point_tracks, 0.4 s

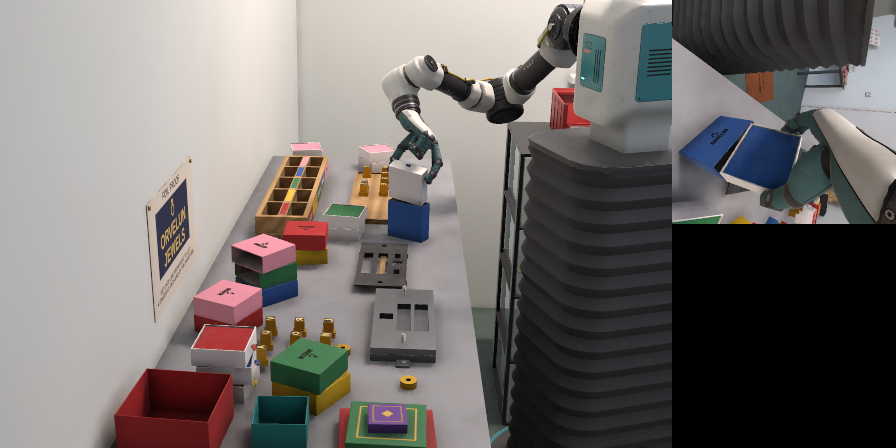R 169 -119 2038, -39 90 -19, 85 28 -44, 80, tips 15 0 124, 23 94 125, 6 94 125, -10 43 56, -22 42 51. Base. Camera 738, 0 -94 -34
0: (428.8, 124.7, 2.061)
1: (389.8, 165.4, 2.060)
2: (428.8, 176.6, 2.016)
3: (0.015, 0.000, 0.124)
4: (0.023, 0.094, 0.125)
5: (0.006, 0.094, 0.125)
6: (-0.010, 0.043, 0.056)
7: (-0.022, 0.042, 0.051)
base: (0.000, 0.000, 0.000)

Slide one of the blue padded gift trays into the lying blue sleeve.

0: (429.5, 126.5, 2.055)
1: (393.0, 167.8, 2.049)
2: (426.3, 177.4, 2.012)
3: (0.015, 0.015, 0.125)
4: (0.023, 0.086, 0.126)
5: (0.006, 0.087, 0.125)
6: (-0.011, 0.043, 0.055)
